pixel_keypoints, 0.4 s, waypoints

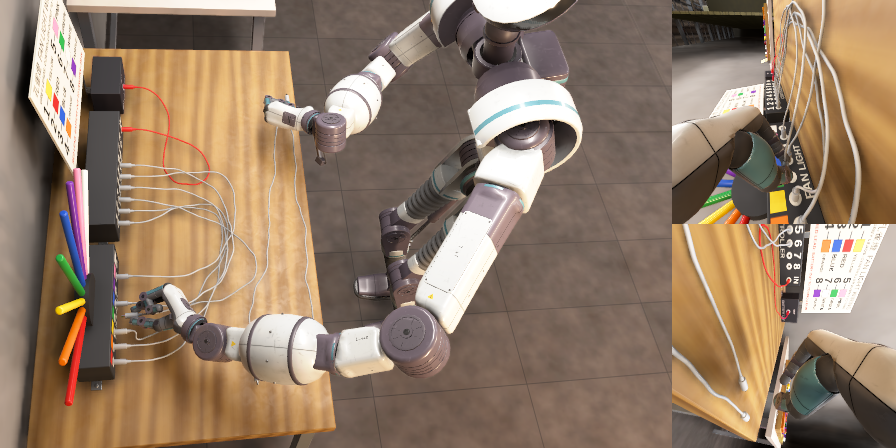R -160 -343 1978, -14 -49 86, -97 -13 -22, 6, tips 21 39 153, 24 77 155, 9 54 93. L -466 211 1624, -93 24 30, 11 91 -39, 0, tips 20 -43 154, 24 -70 156, 9 -56 79. Base. Camera 1608, 15 -51 -85

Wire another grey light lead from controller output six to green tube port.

R446343500447321500441319501t500500500m500500500 L341620505298641505298629505t501488497i502512496m500500500 B500500500
